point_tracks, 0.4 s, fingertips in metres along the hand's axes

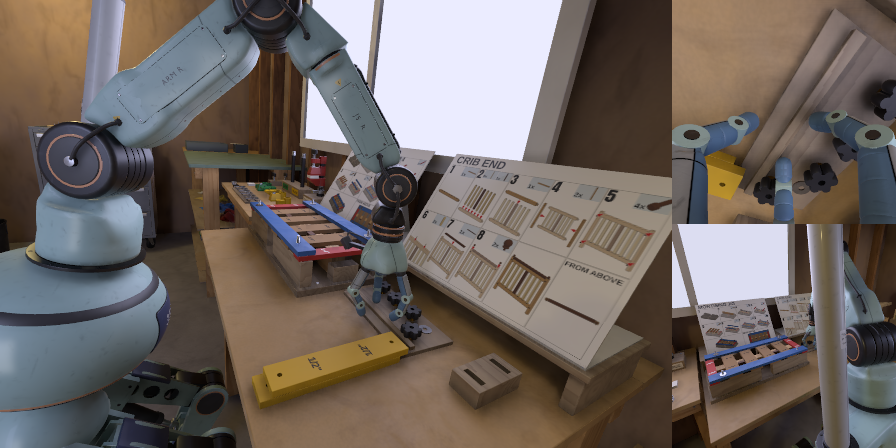R 85 169 619, -8 96 28, 91 -4 41, 56, tips 0 -36 146, 31 18 146, -31 18 147. Base. Camera 340, 8 -96 -28
0: (384.0, 251.0, 0.585)
1: (360.3, 308.3, 0.603)
2: (391.7, 302.5, 0.634)
3 thumb: (0.000, -0.036, 0.146)
4 index: (0.031, 0.018, 0.146)
5 middle: (-0.031, 0.018, 0.147)
base: (0.000, 0.000, 0.000)

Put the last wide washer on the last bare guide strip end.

0: (385.9, 241.4, 0.579)
1: (361.7, 299.5, 0.597)
2: (393.5, 294.1, 0.629)
4 index: (0.031, 0.017, 0.146)
5 middle: (-0.031, 0.018, 0.146)
